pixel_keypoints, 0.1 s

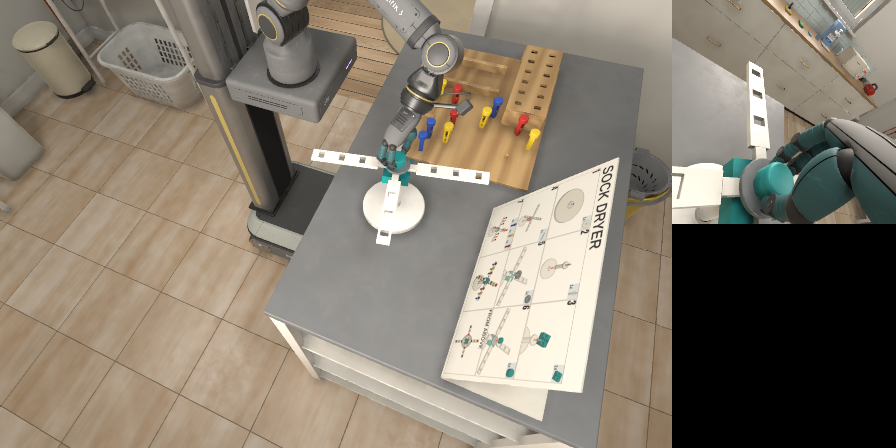R 126 -133 845, 8 50 86, -78 57 -26, 21, tips 9 20 104, 20 54 105, 3 54 106. Base. Camera 1717, -7 -49 -87

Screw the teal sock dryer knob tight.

R565339499567398495555405503t512530489i497479492m501488495 B500500500
